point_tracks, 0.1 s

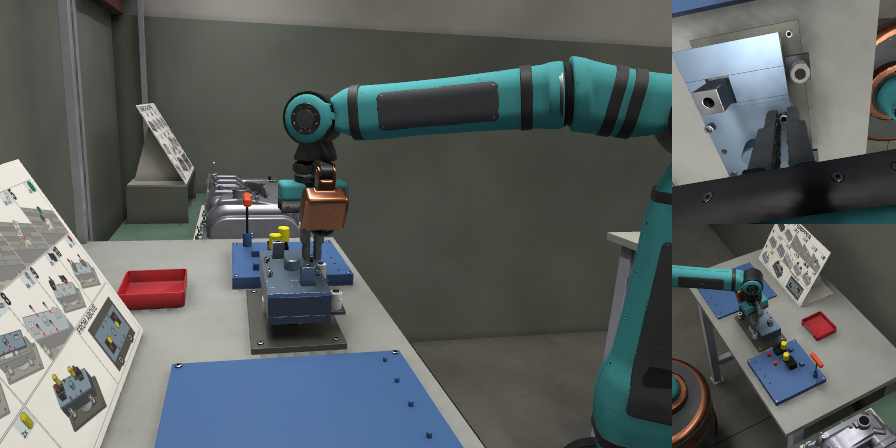R -41 47 904, -3 97 23, 97 -3 25, 8. Camera 1241, 3 -97 -23
0: (312.4, 180.9, 0.876)
1: (302.5, 251.2, 0.900)
2: (318.8, 250.6, 0.907)

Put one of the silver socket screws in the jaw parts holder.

0: (312.8, 177.9, 0.875)
1: (305.1, 248.3, 0.900)
2: (316.8, 247.9, 0.905)
